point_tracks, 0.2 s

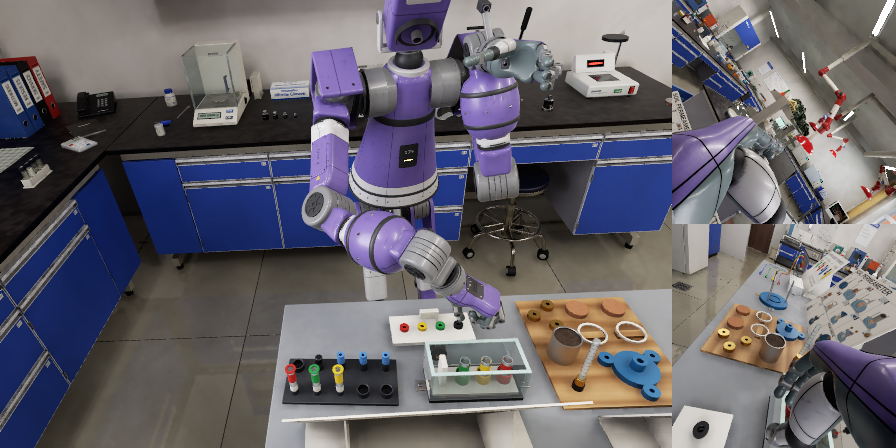R 277 189 877, 10 69 72, 97 11 -24, 29, tips 15 23 125, 24 67 126, 6 67 125, -10 40 66. L 263 -246 668, -59 44 -68, -81 -26 53, 96, tips 15 12 123, 21 -106 124, 4 -106 125, -13 -107 122. Base. Camera 1670, -7 -81 -58
0: (481.2, 281.8, 0.790)
1: (460.1, 315.2, 0.882)
2: (485.3, 319.1, 0.871)
3: (0.015, 0.023, 0.125)
4: (0.024, 0.067, 0.126)
5: (0.006, 0.067, 0.125)
6: (-0.010, 0.040, 0.066)
10: (528.9, 49.4, 0.750)
11: (469.9, 60.2, 0.699)
12: (547.0, 65.3, 0.637)
13: (0.015, 0.012, 0.123)
14: (0.021, -0.106, 0.124)
15: (0.004, -0.106, 0.125)
16: (-0.013, -0.107, 0.122)
base: (0.000, 0.000, 0.000)

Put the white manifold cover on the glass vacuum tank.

0: (489.5, 272.1, 0.833)
1: (464.0, 309.9, 0.914)
2: (485.6, 308.6, 0.917)
3: (0.015, 0.025, 0.124)
4: (0.024, 0.068, 0.125)
10: (529.1, 49.0, 0.750)
11: (470.1, 59.7, 0.699)
12: (547.1, 64.8, 0.637)
